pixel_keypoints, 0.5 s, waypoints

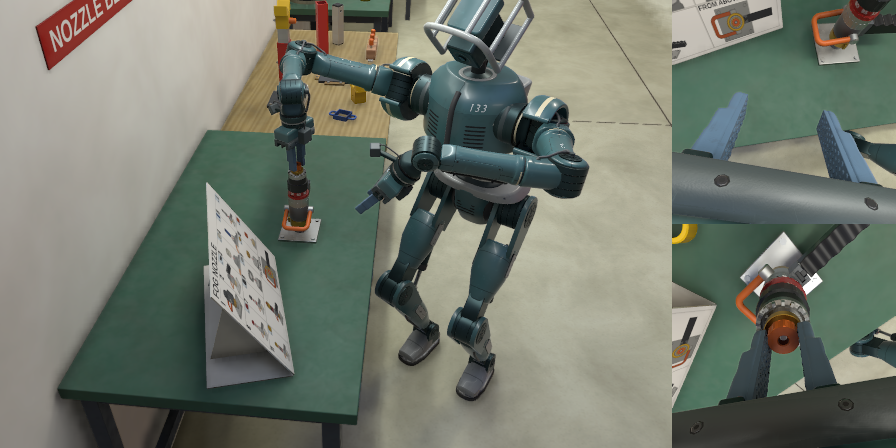R -105 -162 1715, 3 80 60, 58 -50 64, 25. L 74 -56 1513, -57 45 68, 43 -54 72, 62. Base. Camera 1114, -1 -80 -59

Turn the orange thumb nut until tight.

R457349501456410507463407493 L563425500 B500500500
